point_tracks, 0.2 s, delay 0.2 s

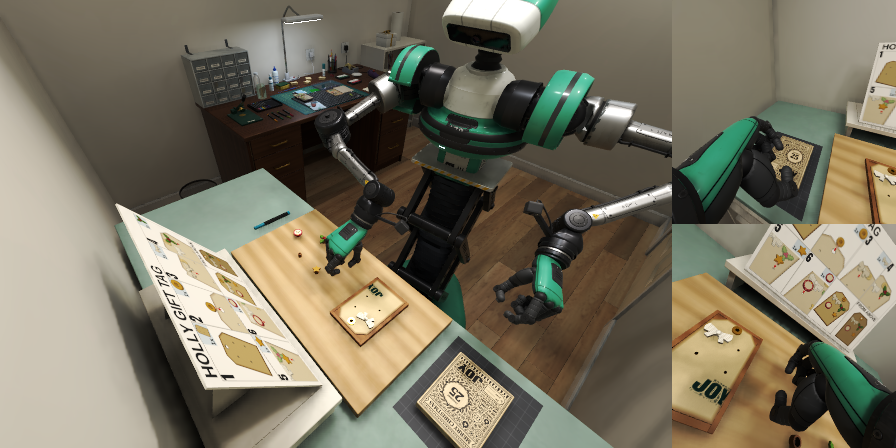R 20 122 790, -5 77 63, -80 35 -49, 16, tips 17 26 106, 17 69 107, 6 44 74, -10 41 65, -21 39 59. L 324 170 595, -65 63 43, 8 -50 86, 14, tips 17 -26 106, 17 -68 108, 7 -43 74, -10 -40 66, -21 -39 60. Base. Camera 1543, 0 -74 -67
0: (345.9, 235.3, 0.714)
1: (347.7, 266.5, 0.799)
2: (337.0, 272.3, 0.781)
3: (0.017, 0.026, 0.106)
4: (0.017, 0.069, 0.107)
5: (0.006, 0.044, 0.074)
6: (-0.010, 0.041, 0.065)
7: (-0.021, 0.039, 0.059)
10: (557.4, 275.1, 0.544)
11: (495.6, 302.5, 0.610)
12: (502.2, 315.4, 0.580)
13: (0.017, -0.026, 0.106)
14: (0.017, -0.068, 0.108)
15: (0.007, -0.043, 0.074)
16: (-0.010, -0.040, 0.066)
17: (-0.021, -0.039, 0.060)
base: (0.000, 0.000, 0.000)

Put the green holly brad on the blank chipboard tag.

0: (329.6, 208.6, 0.787)
1: (332.9, 239.7, 0.872)
2: (322.6, 244.3, 0.855)
3: (0.017, 0.025, 0.106)
5: (0.006, 0.043, 0.075)
6: (-0.010, 0.040, 0.065)
10: (557.3, 274.9, 0.544)
11: (495.6, 302.4, 0.610)
12: (502.3, 315.3, 0.581)
13: (0.017, -0.026, 0.107)
17: (-0.021, -0.038, 0.060)
